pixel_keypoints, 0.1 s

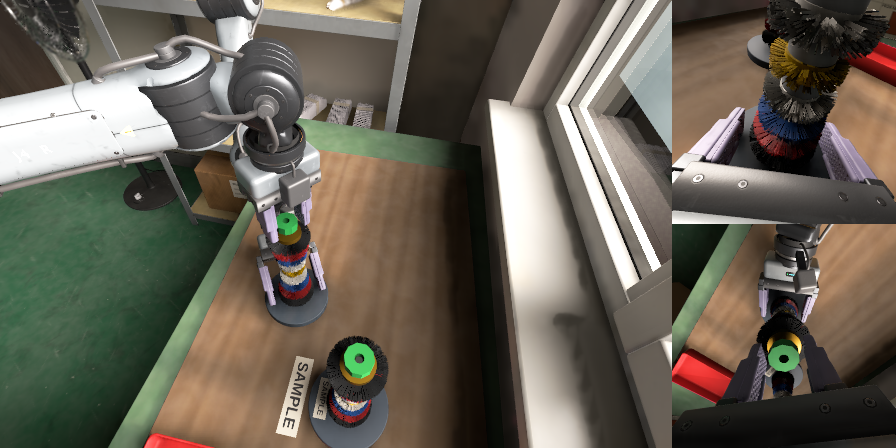R -73 -2 483, -3 64 77, 78 -46 42, 45. L -76 131 636, 29 94 -18, -94 25 -23, 88. Base. Camera 615, 2 -64 -77

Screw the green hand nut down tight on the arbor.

R440401499438520489460474511 L443513512434610520483588517 B500500500
